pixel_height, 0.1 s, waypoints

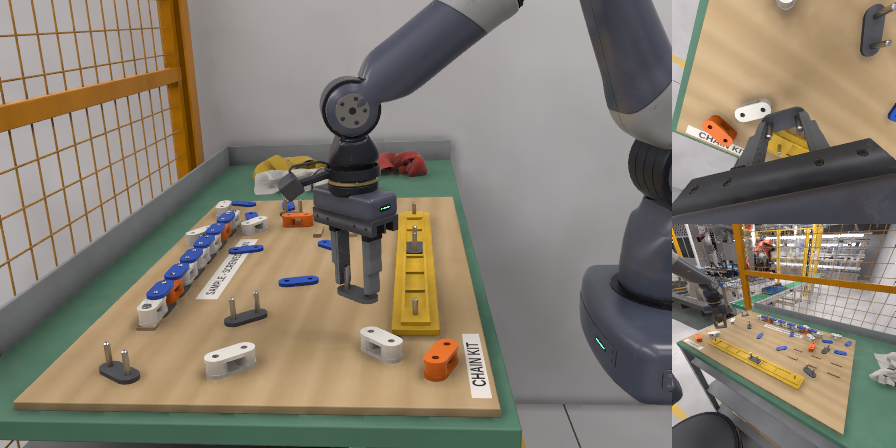R 11 326 832, 0 100 0, -66 0 76, 45. Base. Camera 422, -1 29 96, 100 5 0

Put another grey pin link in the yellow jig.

R368272096500518500490 B500500500
